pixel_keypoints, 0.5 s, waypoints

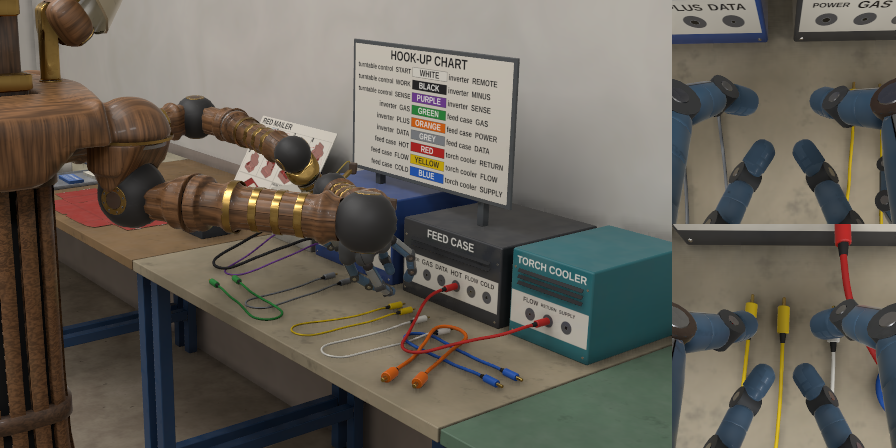R 120 130 2297, 45 70 55, -4 63 -77, 47, tips 0 -42 179, 42 0 179, 0 25 179, -25 0 179. L 33 44 2398, 46 70 54, 89 -32 -33, 47, tips 0 42 179, 42 0 178, 0 -25 179, -25 0 179. Base. Camera 821, 1 -96 -26

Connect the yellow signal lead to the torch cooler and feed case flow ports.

R539556515562594514561624514t500500500i500500500m500500500r500500500 L490472500527519500499534501i500500500m500500500r500500500 B500500500
